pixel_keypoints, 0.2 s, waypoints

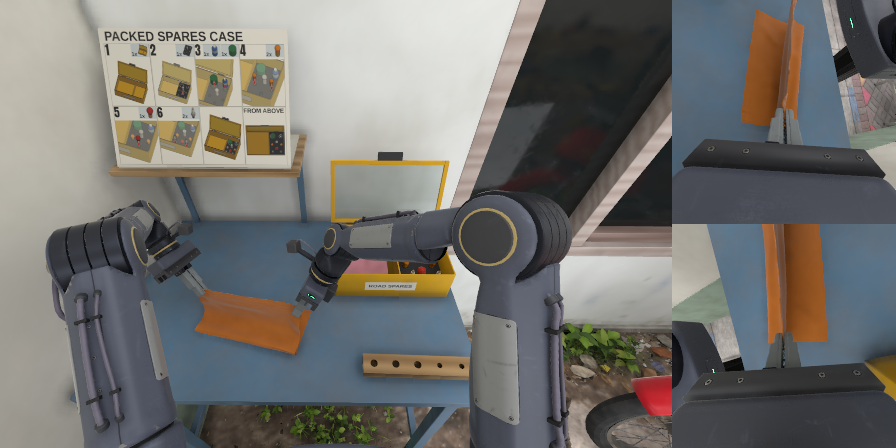R -90 204 673, -49 75 45, 21 -40 89, 2. L -342 167 718, 54 81 24, -21 40 -89, 2. Base. Head 0 41. Camera 697, 0 -75 -66

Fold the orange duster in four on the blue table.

R485575503461629507463623497 L334542502363599507367594497 B500500500
